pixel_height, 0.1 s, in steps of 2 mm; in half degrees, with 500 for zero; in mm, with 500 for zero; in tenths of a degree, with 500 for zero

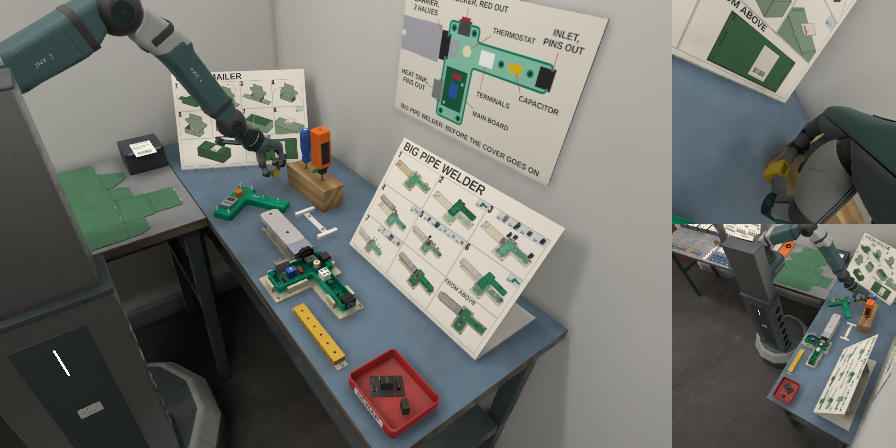R -169 667 1120, 19 98 -8, 57 -5 82, 7, tips 17 30 107, 18 62 108, 6 44 66. Base. Camera 1520, 1 61 80, 100 -1 0

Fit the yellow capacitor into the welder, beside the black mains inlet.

R276170430500500500497t500502499i500498499m500500500 B500500500
